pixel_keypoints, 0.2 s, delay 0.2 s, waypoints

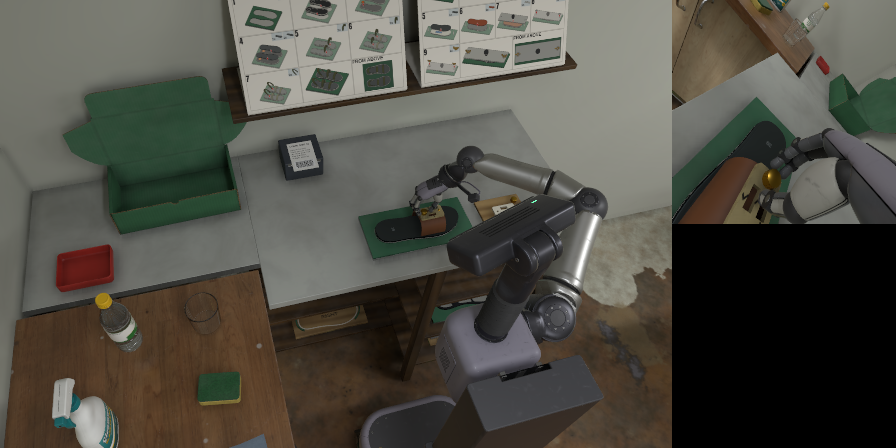R 247 -40 1507, 0 59 80, -99 9 -7, 22, tips 12 22 104, 20 57 105, 5 56 106, -8 34 54. Base. Camera 1274, 2 -60 -80

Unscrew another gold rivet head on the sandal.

R593435499594485491580470506t500500500i500500500m500500500r500500501 B501500500
